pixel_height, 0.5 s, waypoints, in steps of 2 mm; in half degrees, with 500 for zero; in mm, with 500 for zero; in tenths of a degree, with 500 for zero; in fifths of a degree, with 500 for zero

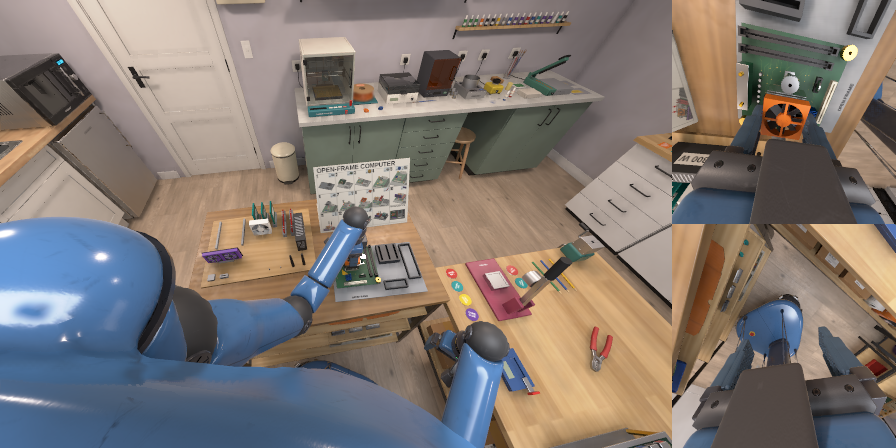R 317 748 96, 0 100 0, 82 0 -58, 94. L 60 747 429, 0 100 0, 12 0 -99, 57. Base. Head 20 52. Camera 1703, 0 79 61, 100 0 0

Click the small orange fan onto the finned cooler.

R445355478 L350256473500501500490 B500500500 E499500
